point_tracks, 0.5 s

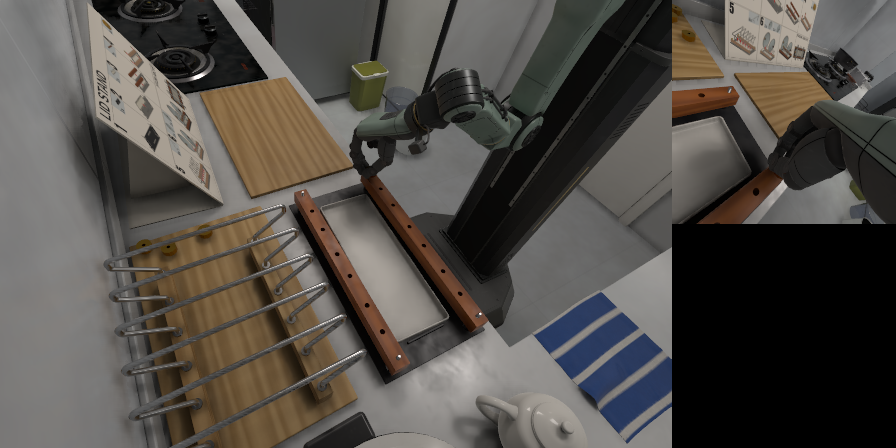R 74 -125 803, -10 62 78, -81 -51 30, 0, tips 33 53 144, 30 66 148, 8 72 149, -13 52 68. Base. Camera 620, 9 -61 -79
0: (377.9, 123.6, 0.709)
1: (371.3, 169.9, 0.800)
2: (363.9, 165.8, 0.806)
3: (0.033, 0.053, 0.144)
4: (0.030, 0.066, 0.148)
5: (0.008, 0.072, 0.149)
6: (-0.013, 0.052, 0.068)
base: (0.000, 0.000, 0.000)

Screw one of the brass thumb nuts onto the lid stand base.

0: (379.5, 123.2, 0.710)
1: (373.1, 169.4, 0.801)
2: (365.9, 165.2, 0.807)
3: (0.021, 0.049, 0.146)
4: (0.029, 0.065, 0.148)
5: (0.008, 0.065, 0.148)
6: (-0.014, 0.052, 0.067)
